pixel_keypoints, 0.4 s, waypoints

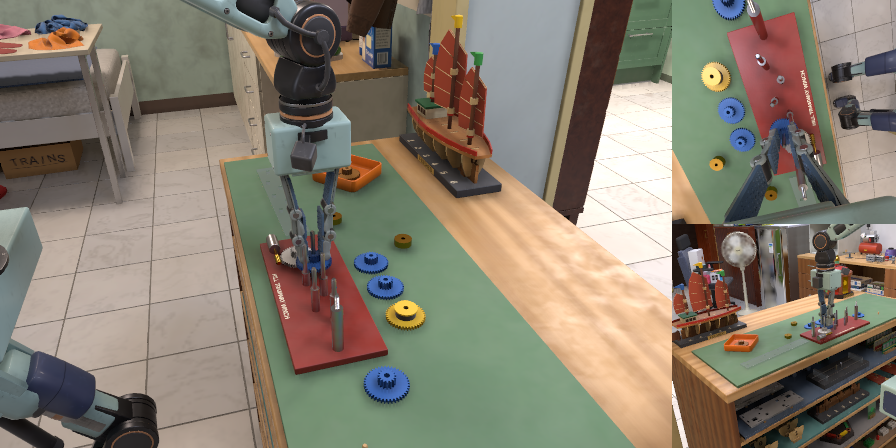R -31 29 742, 2 86 51, -96 15 -22, 16. Base. Camera 465, -2 -86 -51

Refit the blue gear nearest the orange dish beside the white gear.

R472410500495525503456535497 B500500500
